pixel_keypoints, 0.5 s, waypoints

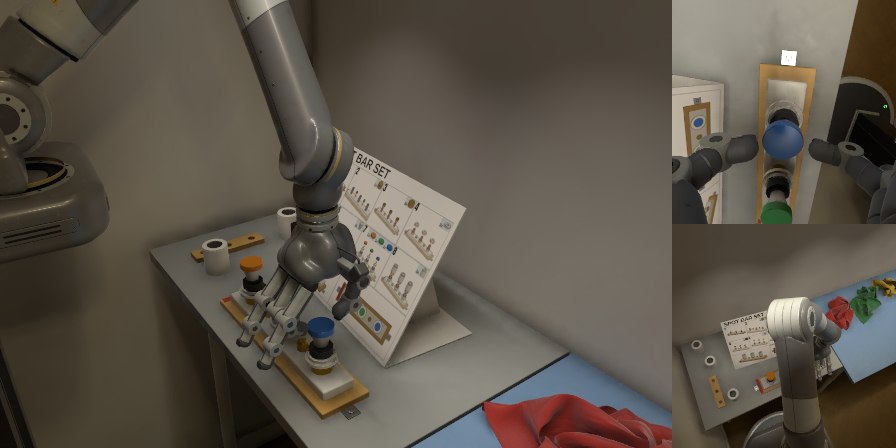R -24 155 910, 1 89 46, -81 28 -51, 48, tips 0 -37 158, 30 115 165, 0 34 160, -30 116 164. Camera 664, -2 -90 -45

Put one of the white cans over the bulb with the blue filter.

R481524485502613488463638485t500500500i500510492m500500500r500508493
